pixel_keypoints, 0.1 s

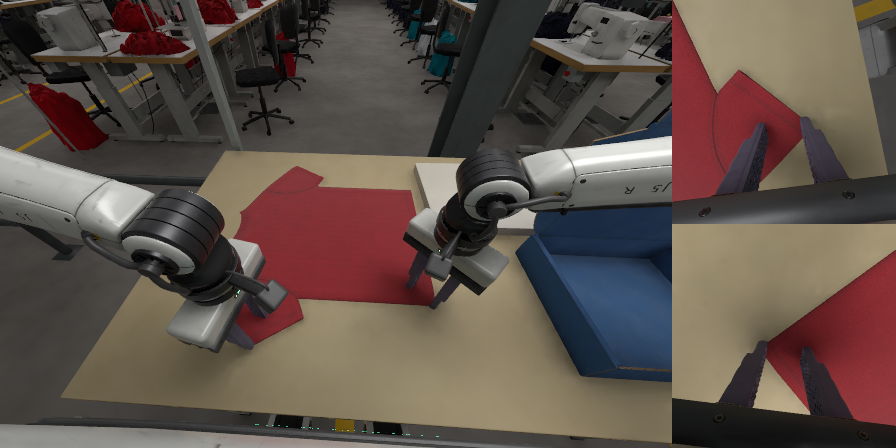R 168 129 452, 0 66 75, -66 -56 50, 42. L -143 177 409, 0 66 75, -25 73 -64, 42. Base. Head 3 49. Camera 1258, 0 -66 -75

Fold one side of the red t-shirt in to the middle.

R606546510597612514574583502 L395605513411672519424627502 B500500500 E501500
